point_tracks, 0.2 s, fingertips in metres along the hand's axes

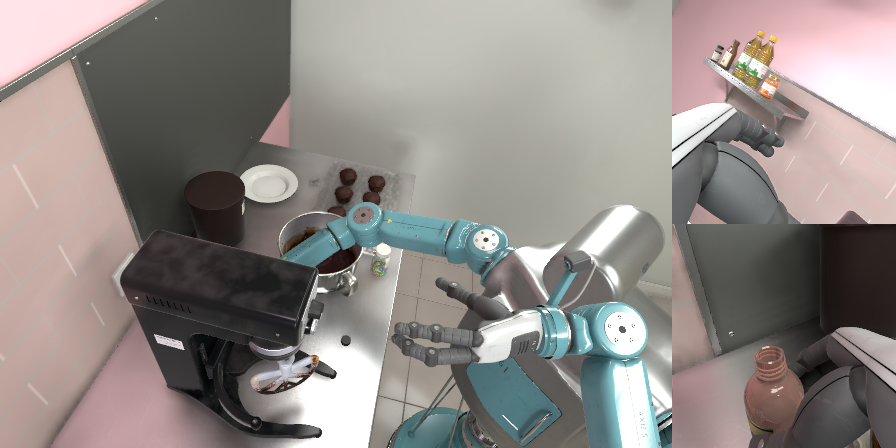R -347 191 1216, -70 65 29, -38 -68 63, 40, tips 15 17 125, 21 72 125, 4 73 125. L 115 107 554, -81 -28 51, 58 -41 70, 96, tips 15 12 123, 21 -106 124, 4 -106 125. Camera 1076, 8 -70 -71
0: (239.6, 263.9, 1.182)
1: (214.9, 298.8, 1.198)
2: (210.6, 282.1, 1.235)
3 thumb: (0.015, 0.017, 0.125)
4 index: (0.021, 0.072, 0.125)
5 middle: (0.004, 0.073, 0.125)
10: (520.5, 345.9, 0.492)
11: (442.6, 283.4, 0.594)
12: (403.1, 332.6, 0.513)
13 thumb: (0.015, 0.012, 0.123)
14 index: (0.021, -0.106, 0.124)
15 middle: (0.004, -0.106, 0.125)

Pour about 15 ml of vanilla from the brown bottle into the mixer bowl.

0: (239.6, 263.8, 1.182)
1: (214.4, 296.7, 1.202)
2: (211.2, 284.1, 1.231)
3 thumb: (0.017, 0.039, 0.120)
4 index: (0.020, 0.058, 0.122)
5 middle: (0.004, 0.065, 0.123)
10: (520.6, 345.8, 0.492)
11: (442.7, 283.4, 0.594)
12: (403.2, 332.5, 0.513)
